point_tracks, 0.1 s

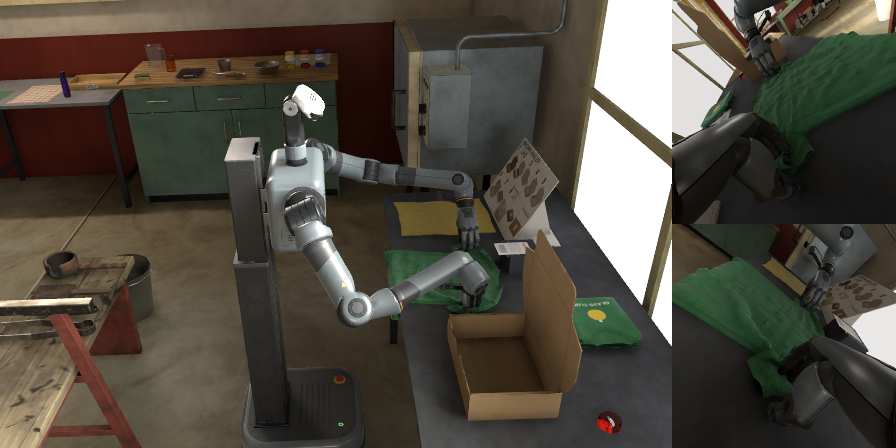R 410 267 1949, 5 86 51, 24 -50 83, 41, tips 17 18 123, 26 76 125, 6 75 124, -15 75 121. L 471 74 2292, 5 89 46, -9 -45 89, 40, tips 17 -18 124, 26 -75 125, 6 -76 125, -15 -75 121. Base. Camera 1210, -4 -87 -48
0: (468.0, 276.8, 1.888)
1: (465.3, 314.2, 1.923)
2: (466.6, 302.1, 1.974)
3: (0.017, 0.018, 0.123)
4: (0.026, 0.076, 0.125)
5: (0.006, 0.075, 0.124)
6: (-0.015, 0.075, 0.121)
10: (464.2, 213.8, 2.237)
11: (460.6, 239.1, 2.318)
12: (465.1, 246.9, 2.265)
13: (0.017, -0.018, 0.124)
14: (0.026, -0.075, 0.125)
15: (0.006, -0.076, 0.125)
16: (-0.015, -0.075, 0.121)
base: (0.000, 0.000, 0.000)

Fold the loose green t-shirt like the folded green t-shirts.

0: (468.2, 277.9, 1.890)
1: (465.4, 314.5, 1.928)
2: (466.5, 304.2, 1.972)
3: (0.017, 0.021, 0.123)
4: (0.026, 0.071, 0.125)
5: (0.006, 0.070, 0.124)
6: (-0.015, 0.070, 0.121)
10: (464.4, 214.9, 2.239)
11: (460.9, 240.5, 2.317)
12: (464.7, 247.3, 2.271)
13: (0.017, -0.023, 0.124)
14: (0.026, -0.070, 0.125)
15: (0.006, -0.072, 0.124)
16: (-0.015, -0.070, 0.121)
